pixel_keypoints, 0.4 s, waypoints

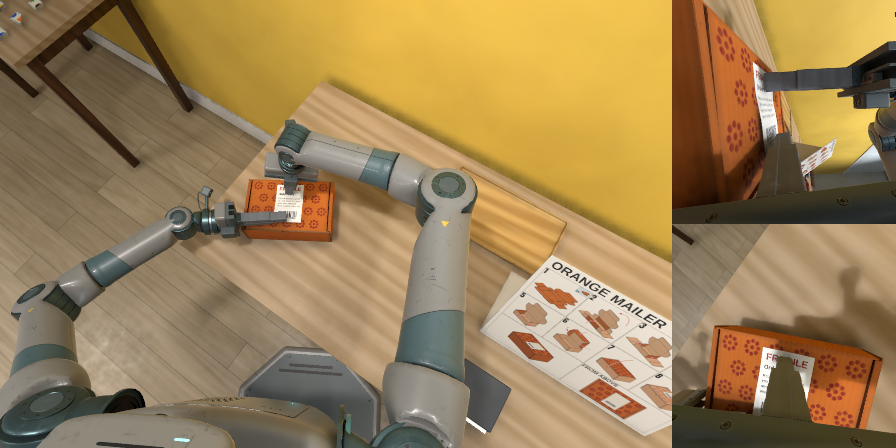R -130 -97 1067, -16 29 94, 99 9 14, 0. L -145 -19 1029, 99 -7 15, 11 -38 -92, 0. Base. Camera 1042, -4 -37 -93

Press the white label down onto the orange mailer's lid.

R455426498449451498456452498 L404495512449488508449493515 B500500500
